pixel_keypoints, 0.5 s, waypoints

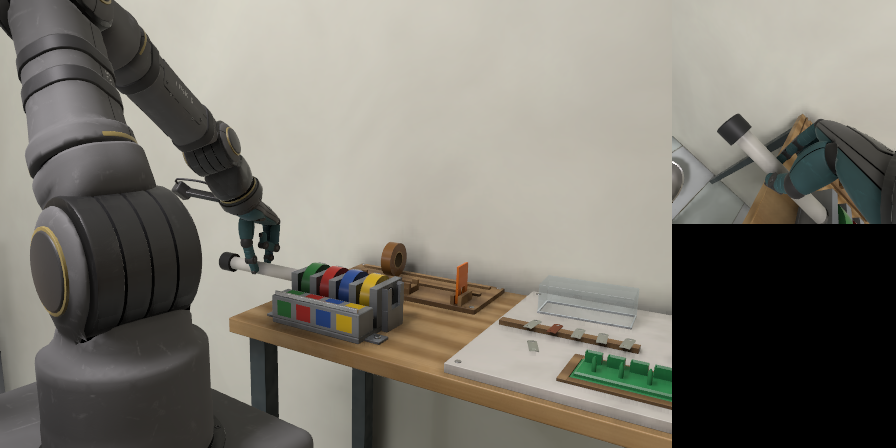R -117 63 968, 1 98 20, 57 -17 80, 7, tips 13 24 104, 13 51 105, 6 37 53. Base. Camera 301, 0 -98 -20

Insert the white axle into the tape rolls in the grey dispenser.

R459451458455571462464566456t501513496i502487495m500500501 B500500500
